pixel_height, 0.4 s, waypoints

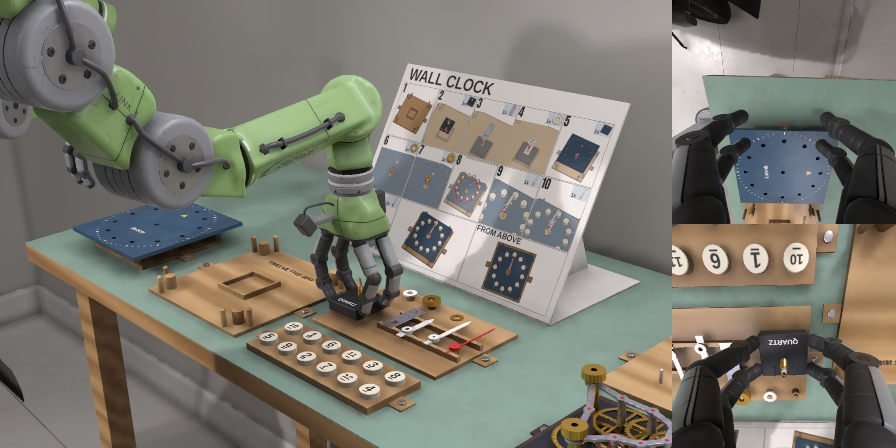R -5 562 1230, 0 100 0, -65 0 76, 50, tips 18 -33 146, 18 33 146, -18 33 146, -18 -33 146. L -413 493 1638, 0 100 0, 76 0 65, 80, tips 18 48 147, 18 -48 147, -18 -48 147, -18 47 147. Base. Camera 588, -2 35 94, 100 6 0

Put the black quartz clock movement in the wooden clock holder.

R328270053500500500485t500515496i500477493m500476493r500525493 L109170095500500500501t500500500i500500500m500500500r500500500 B500500500
